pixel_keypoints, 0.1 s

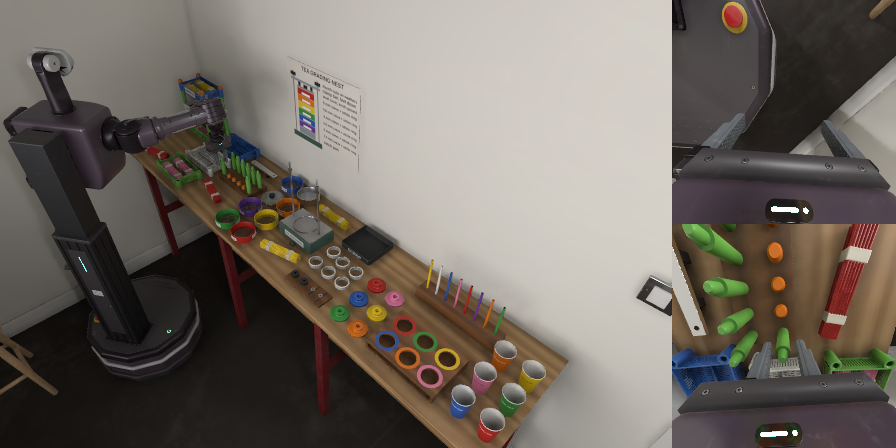R -546 -300 2201, 1 75 66, -74 45 -51, 34. L -1239 254 2305, 0 75 66, -98 -13 16, 110. Base. Camera 2101, 0 -75 -66

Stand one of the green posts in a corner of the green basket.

R382376503391405503381412503 L245549500242571500265577500
